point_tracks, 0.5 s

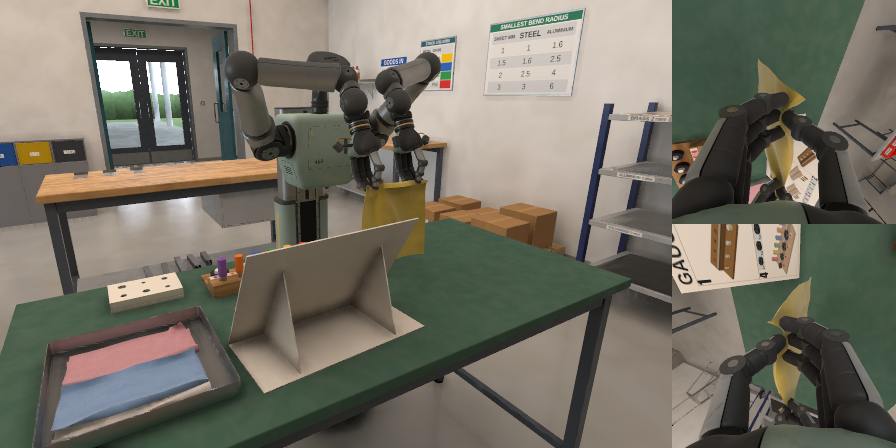R 102 -108 1138, 23 97 -2, -54 14 83, 0, tips 0 -7 143, 23 4 144, 0 11 147, -23 4 145. L 238 -134 1229, 22 98 -2, 54 -14 -83, 0, tips 0 6 143, 23 -4 144, 0 -11 147, -23 -4 144. Base. Camera 537, 0 -95 -30
0: (362.2, 141.4, 1.139)
1: (374.5, 183.0, 1.129)
2: (370.0, 184.6, 1.146)
3: (0.000, -0.007, 0.143)
4: (0.023, 0.004, 0.144)
5: (0.000, 0.011, 0.147)
6: (-0.023, 0.004, 0.145)
10: (406.1, 138.6, 1.231)
11: (417.5, 177.1, 1.221)
12: (412.8, 178.6, 1.237)
13: (0.000, 0.006, 0.143)
14: (0.023, -0.004, 0.144)
15: (0.000, -0.011, 0.147)
16: (-0.023, -0.004, 0.144)
base: (0.000, 0.000, 0.000)

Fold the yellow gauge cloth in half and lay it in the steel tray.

0: (362.0, 141.5, 1.139)
1: (374.3, 183.1, 1.129)
2: (369.9, 184.7, 1.145)
3: (0.000, -0.001, 0.141)
5: (0.000, 0.003, 0.145)
6: (-0.023, 0.004, 0.144)
10: (405.8, 138.8, 1.231)
11: (417.2, 177.3, 1.221)
12: (412.6, 178.8, 1.237)
13: (0.000, 0.001, 0.141)
15: (0.000, -0.003, 0.145)
base: (-0.001, -0.152, -0.017)
